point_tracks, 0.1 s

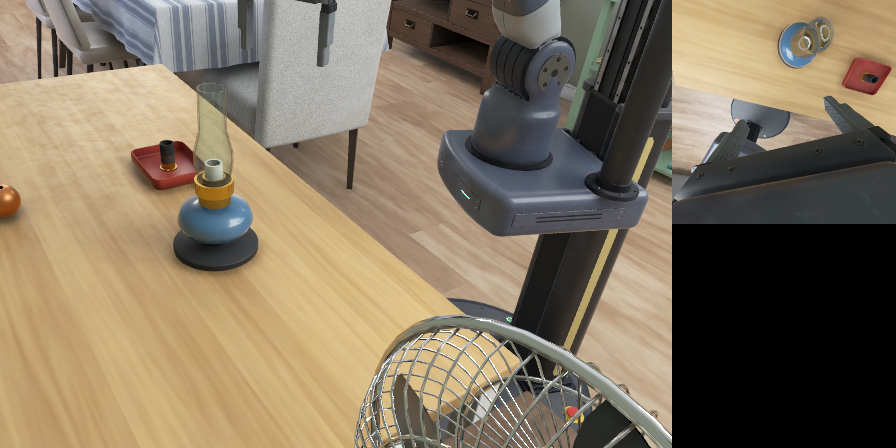R -73 -248 852, -8 83 55, -91 -28 30, 110. Base. Camera 1346, 8 -83 -55
0: (286.2, -44.3, 0.786)
1: (325.1, 56.4, 0.832)
2: (243.5, 38.4, 0.871)
base: (0.000, 0.000, 0.000)

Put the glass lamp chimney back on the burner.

0: (288.7, -43.3, 0.788)
1: (327.8, 56.9, 0.835)
2: (246.3, 39.3, 0.874)
